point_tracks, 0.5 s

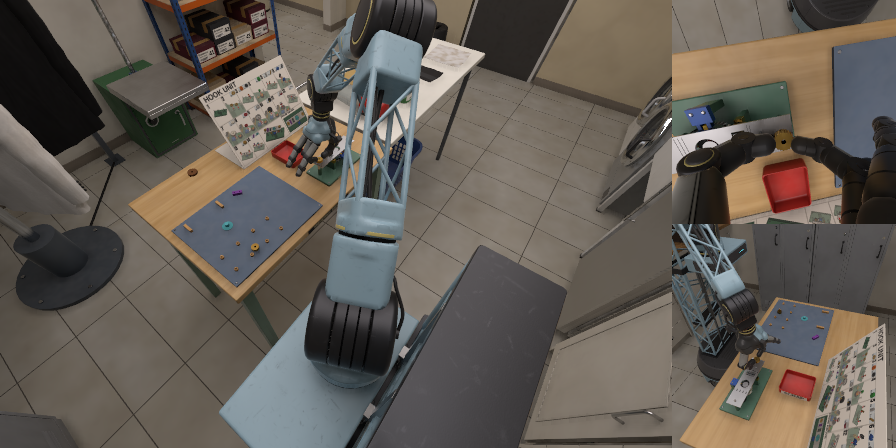R -64 -248 1148, -8 65 76, -77 45 -46, 17, tips 0 -22 157, 30 116 164, 0 19 160, -30 116 164. Base. Camera 863, 0 -59 -81
0: (319.4, 130.5, 1.057)
1: (322.1, 156.5, 1.157)
2: (314.3, 159.9, 1.140)
3: (0.000, -0.022, 0.157)
4: (0.030, 0.116, 0.164)
5: (0.000, 0.019, 0.160)
6: (-0.030, 0.116, 0.164)
base: (0.000, 0.000, 0.000)

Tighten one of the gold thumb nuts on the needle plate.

0: (319.6, 132.7, 1.052)
1: (320.7, 159.0, 1.149)
2: (315.2, 157.4, 1.151)
3: (0.000, -0.017, 0.155)
4: (0.030, 0.101, 0.174)
5: (0.000, 0.011, 0.156)
6: (-0.030, 0.100, 0.174)
